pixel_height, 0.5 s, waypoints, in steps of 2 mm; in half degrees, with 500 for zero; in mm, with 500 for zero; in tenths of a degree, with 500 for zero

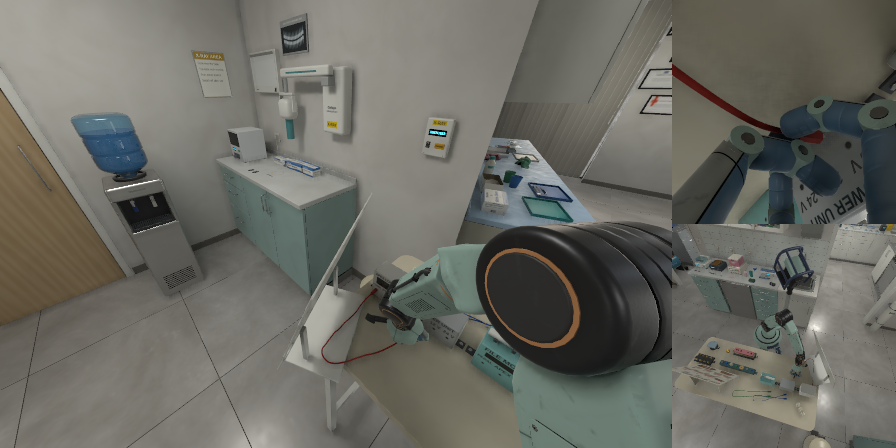R 211 638 393, 28 93 25, 67 -37 64, 14, tips 0 28 100, 8 1 127, -8 1 127. Base. Camera 1521, 0 52 85, 100 0 0

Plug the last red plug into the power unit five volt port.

R406335442501498500486t500500500i489499493m510500493 B500500500
